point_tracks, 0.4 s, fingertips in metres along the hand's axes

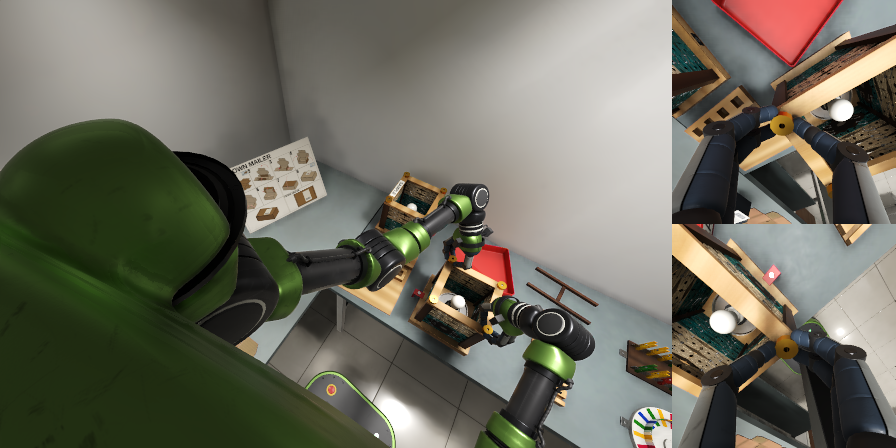R 417 286 749, 0 58 82, 29 78 -55, 14, tips 0 -15 144, 12 16 146, -12 16 146. L 375 112 870, 0 58 82, 31 78 -55, 14, tips 0 16 144, 12 -15 146, -12 -14 146. Base. Camera 993, 0 -58 -82
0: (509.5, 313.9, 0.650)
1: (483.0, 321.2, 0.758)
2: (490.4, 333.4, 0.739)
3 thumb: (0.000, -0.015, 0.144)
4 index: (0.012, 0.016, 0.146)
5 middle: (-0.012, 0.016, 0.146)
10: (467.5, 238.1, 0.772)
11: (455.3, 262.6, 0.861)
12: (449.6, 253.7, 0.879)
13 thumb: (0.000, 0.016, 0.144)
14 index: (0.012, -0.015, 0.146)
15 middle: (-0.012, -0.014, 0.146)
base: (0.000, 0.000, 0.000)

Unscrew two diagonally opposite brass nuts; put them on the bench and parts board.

0: (510.6, 313.7, 0.645)
1: (483.9, 323.9, 0.748)
2: (490.7, 329.8, 0.739)
3 thumb: (0.000, 0.002, 0.137)
4 index: (0.012, 0.000, 0.140)
5 middle: (-0.012, 0.003, 0.141)
10: (467.9, 237.1, 0.768)
11: (455.8, 259.4, 0.862)
12: (450.3, 255.3, 0.870)
13 thumb: (0.000, -0.001, 0.136)
14 index: (0.012, 0.000, 0.140)
15 middle: (-0.012, -0.001, 0.141)
